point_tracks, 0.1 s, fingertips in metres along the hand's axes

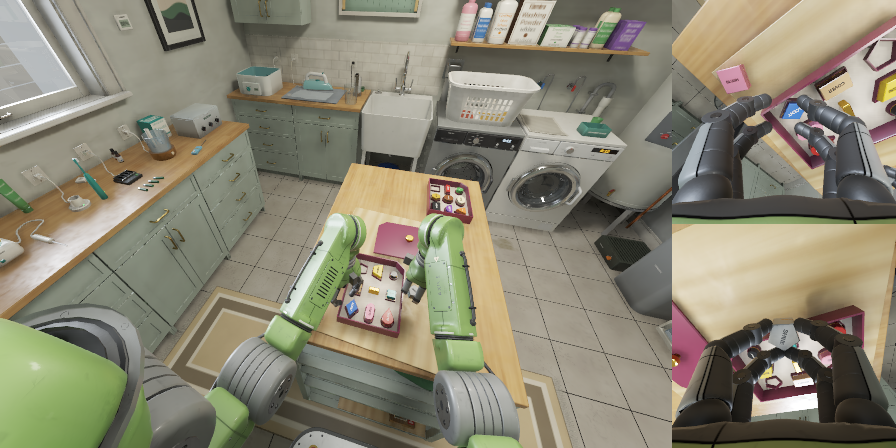R 225 191 729, -1 68 73, -55 61 -57, 22, tips 18 -19 147, 18 18 146, -18 7 146, -18 -6 146. L 17 198 722, -1 72 70, 79 -42 44, 27, tips 18 21 147, 18 -22 146, -18 -22 146, -18 21 146. Base. Head 15 45. Camera 747, 0 -72 -70
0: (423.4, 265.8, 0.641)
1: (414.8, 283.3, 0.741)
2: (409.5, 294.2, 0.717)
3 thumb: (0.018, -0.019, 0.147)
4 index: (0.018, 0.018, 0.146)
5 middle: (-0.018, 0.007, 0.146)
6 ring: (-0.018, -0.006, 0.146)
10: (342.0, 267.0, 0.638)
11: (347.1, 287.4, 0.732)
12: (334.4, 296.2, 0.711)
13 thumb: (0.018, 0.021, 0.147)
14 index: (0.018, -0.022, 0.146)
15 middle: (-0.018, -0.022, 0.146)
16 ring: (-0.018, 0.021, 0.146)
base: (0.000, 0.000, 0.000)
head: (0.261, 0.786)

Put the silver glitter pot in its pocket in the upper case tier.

0: (412.5, 248.0, 0.685)
1: (404.3, 266.8, 0.784)
2: (401.0, 273.2, 0.770)
3 thumb: (0.018, -0.014, 0.145)
4 index: (0.018, 0.010, 0.144)
5 middle: (-0.018, 0.002, 0.144)
6 ring: (-0.018, -0.003, 0.144)
10: (342.0, 266.9, 0.638)
11: (347.1, 287.3, 0.732)
12: (334.4, 296.1, 0.711)
13 thumb: (0.018, 0.022, 0.147)
